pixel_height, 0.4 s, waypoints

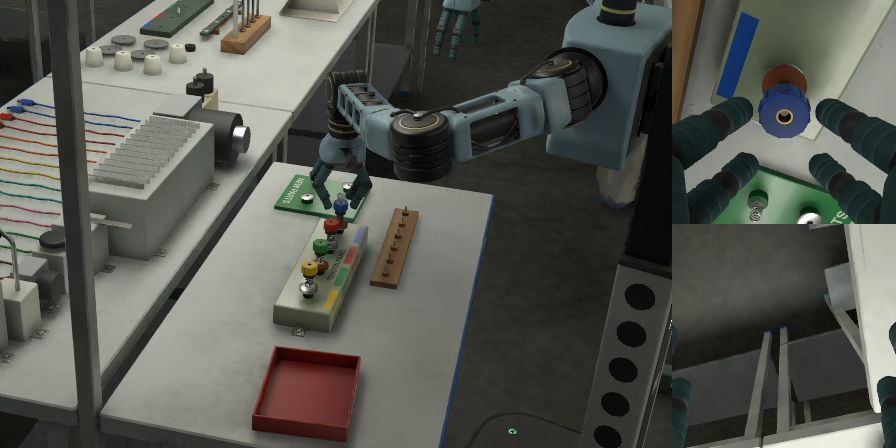R 303 696 2149, 0 100 0, -48 0 -88, 112, tips 19 -66 131, 19 66 131, -19 66 131, -19 -66 131. L 57 877 1739, 0 100 0, -99 0 -17, 33, tips 18 25 131, 19 -25 131, -19 -23 131, -19 23 131. Base. Camera 981, 3 47 88, 100 -6 0

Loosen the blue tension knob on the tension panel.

R456044285 L348199104500630500499t500500500i500500500m500499500r500501500 B500500500
